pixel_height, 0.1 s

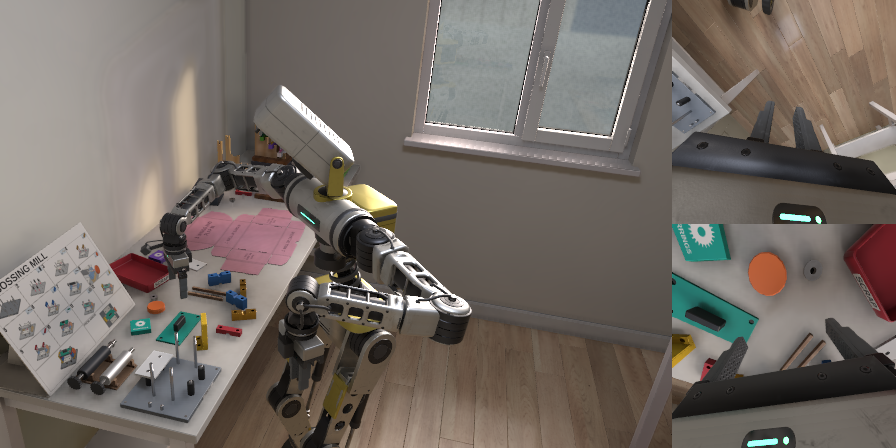R -427 999 1550, 0 100 0, -50 0 87, 110. L -26 840 969, 0 100 1, 51 1 -86, 28. Base. Camera 1072, 3 44 90, 100 -6 0

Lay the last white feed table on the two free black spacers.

R180276070500486500500 L298377232 B500500500
